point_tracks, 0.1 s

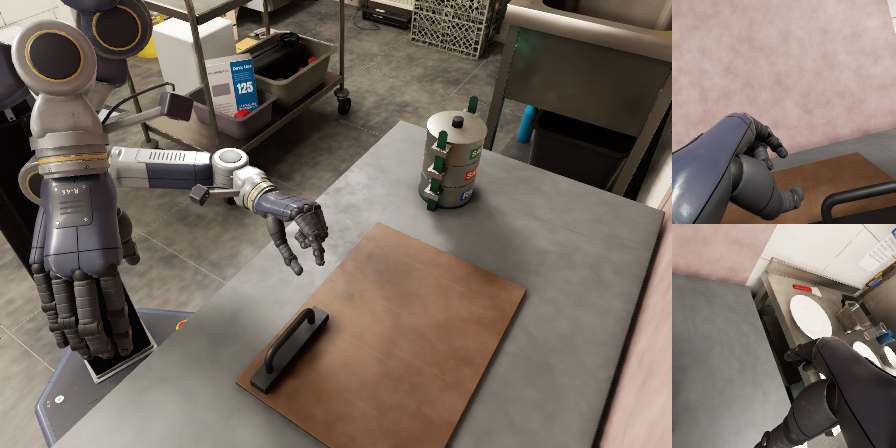R -222 77 530, 1 72 70, 17 69 -71, 96, tips 15 -12 123, 21 106 124, 4 106 125, -13 107 122, -28 104 102. L -46 62 814, 38 92 -7, -67 33 67, 23, tips 15 -20 124, 15 -73 125, 7 -43 74, -10 -40 66, -22 -39 60. Base. Camera 738, -1 -72 -70
0: (83.7, 212.8, 0.446)
1: (130.7, 255.9, 0.571)
2: (116.3, 343.4, 0.489)
3: (0.015, -0.012, 0.123)
4: (0.021, 0.106, 0.124)
5: (0.004, 0.106, 0.125)
6: (-0.013, 0.107, 0.122)
7: (-0.028, 0.104, 0.102)
10: (278.7, 193.2, 0.822)
11: (298.5, 265.0, 0.828)
12: (315.3, 257.6, 0.799)
13: (0.015, -0.020, 0.124)
14: (0.015, -0.073, 0.125)
15: (0.007, -0.043, 0.074)
16: (-0.010, -0.040, 0.066)
17: (-0.022, -0.039, 0.060)
base: (0.000, 0.000, 0.000)

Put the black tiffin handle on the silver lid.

0: (83.9, 213.1, 0.446)
1: (130.8, 256.0, 0.571)
2: (116.5, 343.6, 0.489)
10: (258.1, 215.4, 0.808)
11: (279.7, 287.8, 0.815)
12: (293.6, 282.0, 0.783)
13: (0.016, -0.020, 0.124)
15: (0.007, -0.044, 0.074)
16: (-0.010, -0.040, 0.065)
